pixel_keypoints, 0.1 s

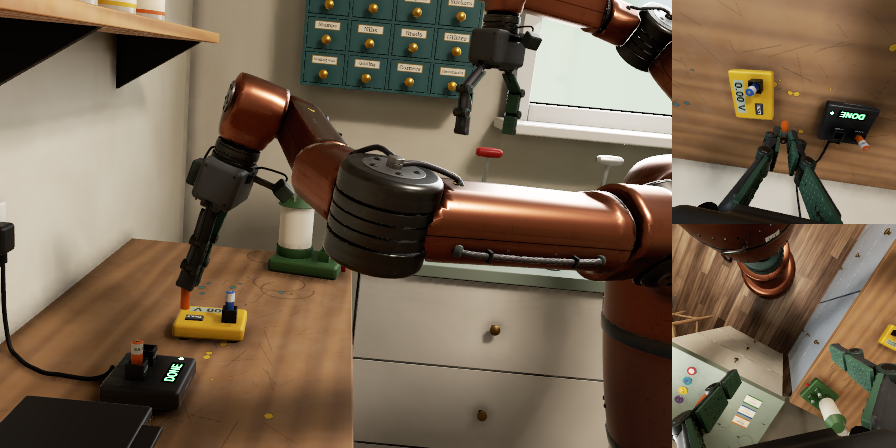R 272 -163 1265, -9 97 22, -72 9 -69, 138. L -213 73 1029, -38 89 25, -16 21 -97, 13. Camera 444, 9 -97 -22

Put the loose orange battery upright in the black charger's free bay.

R657264500 L366469438335588444339582433
